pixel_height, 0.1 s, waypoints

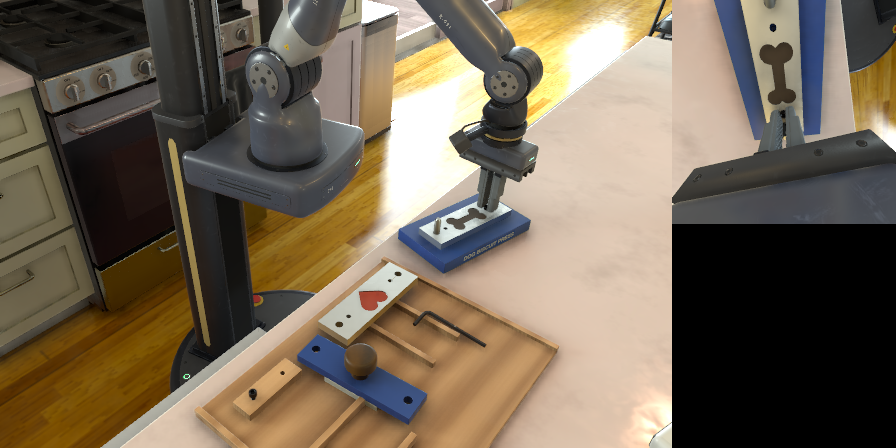R 259 558 830, -1 100 1, -72 -1 69, 8. Base. Camera 609, 0 59 81, 100 0 0

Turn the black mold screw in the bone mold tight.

R488201051500555501492 B500500500
